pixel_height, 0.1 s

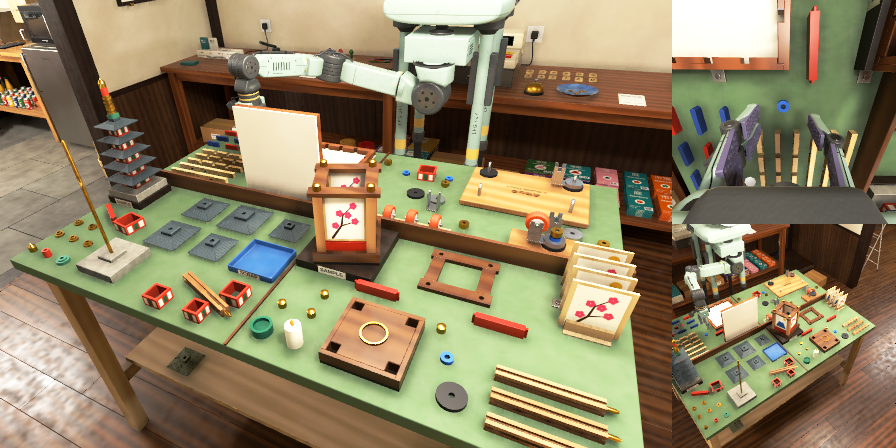R -280 544 1275, 1 100 0, -44 0 -90, 62. Base. Camera 642, -3 56 83, 100 5 0

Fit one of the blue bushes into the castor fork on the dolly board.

R255149082500500501500
